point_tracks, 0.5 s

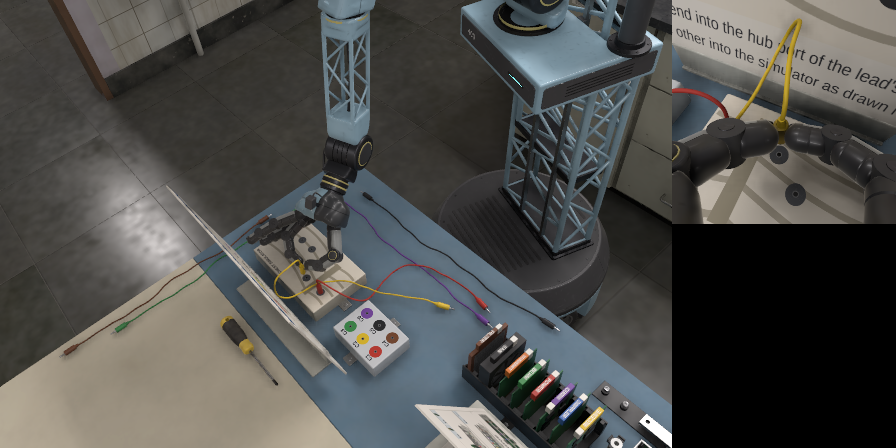R -75 92 1330, -37 93 2, -85 -35 38, 4, tips 0 -16 158, 30 123 157, 0 11 161, -30 126 156. Base. Camera 1157, -13 -63 -77
0: (321.3, 214.0, 1.327)
1: (305.5, 266.8, 1.326)
2: (296.4, 262.7, 1.335)
3: (0.000, -0.016, 0.158)
4: (0.030, 0.123, 0.157)
5: (0.000, 0.011, 0.161)
6: (-0.030, 0.126, 0.156)
base: (0.000, 0.000, 0.000)

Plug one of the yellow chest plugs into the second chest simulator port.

0: (321.9, 215.2, 1.342)
1: (306.5, 267.4, 1.338)
2: (299.1, 264.2, 1.347)
3: (0.000, -0.003, 0.150)
5: (0.000, -0.009, 0.148)
